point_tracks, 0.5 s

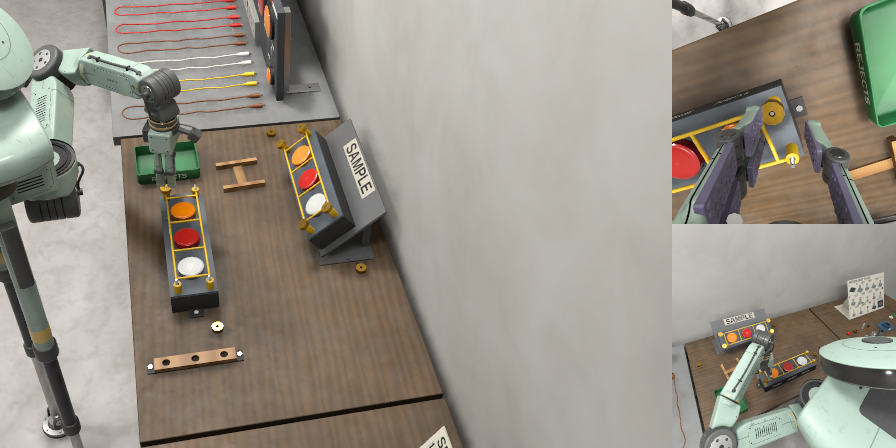R -398 -120 1952, -6 72 69, 11 -69 72, 38. Base. Camera 1423, 6 -72 -70
0: (163.5, 132.5, 1.868)
1: (164.7, 180.4, 1.931)
2: (170.9, 164.8, 1.972)
base: (0.000, 0.000, 0.000)

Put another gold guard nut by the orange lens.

0: (197.5, 110.3, 1.941)
1: (208.8, 155.9, 2.009)
2: (191.5, 143.8, 2.039)
